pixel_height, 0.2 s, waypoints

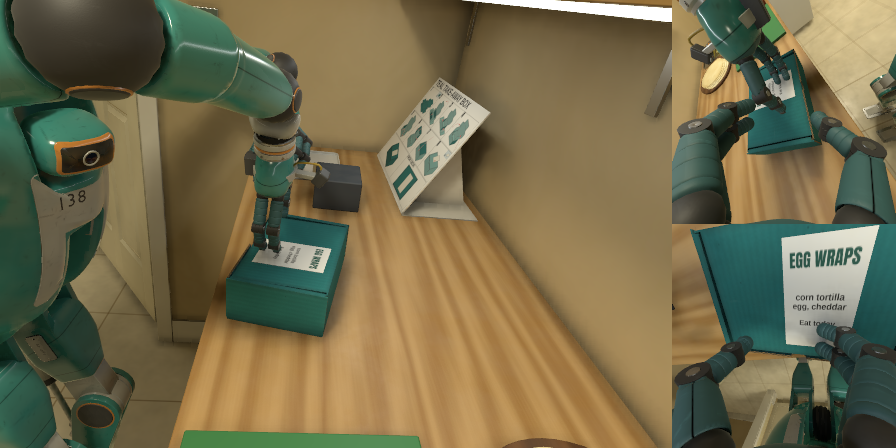R -58 363 669, 4 97 24, -14 25 -96, 69, tips 0 -43 144, 12 43 145, -12 43 145. L -74 299 764, 9 58 -81, -82 50 27, 62, tips 0 39 146, 12 -39 146, -12 -42 146. Base. Camera 466, 5 46 89, 99 -11 0

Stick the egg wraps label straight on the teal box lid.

R275230094500500500501t500499500i500500500m500500500 L275169167500501501498t500500500i500501500m500504500
